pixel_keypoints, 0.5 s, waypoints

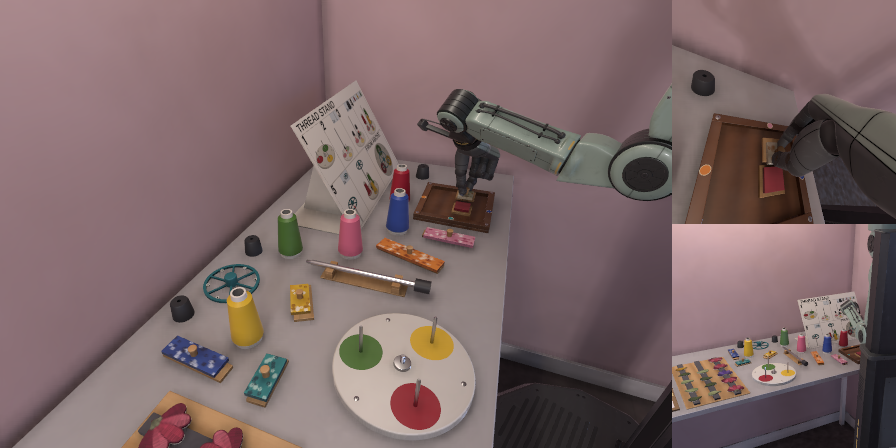R 345 -97 1014, 2 83 55, 78 -36 51, 2, tips 21 40 149, 22 69 150, 8 54 78, -14 51 69. Base. Camera 1363, -3 -84 -55

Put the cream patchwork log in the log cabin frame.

R637386506627451508630448503t501507498i501493498r500500500
